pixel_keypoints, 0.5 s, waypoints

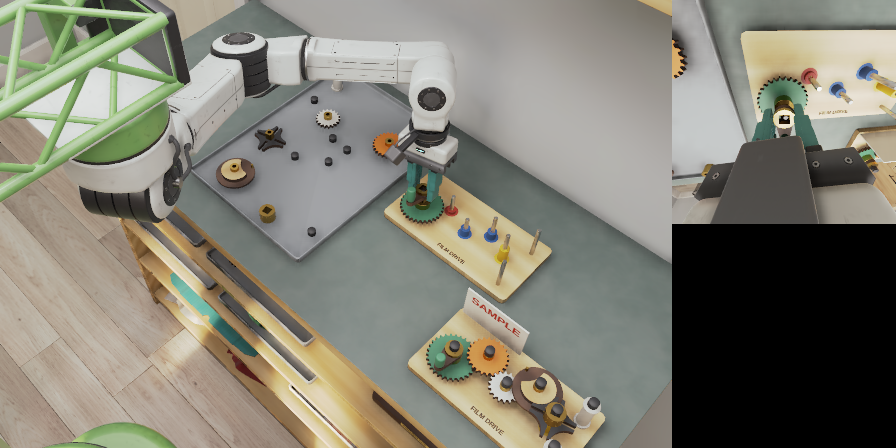R 162 -65 1327, 2 71 71, 82 39 -41, 29. Base. Camera 1916, -2 -60 -80

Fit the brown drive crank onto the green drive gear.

R591372498581446494590452503 B500500500
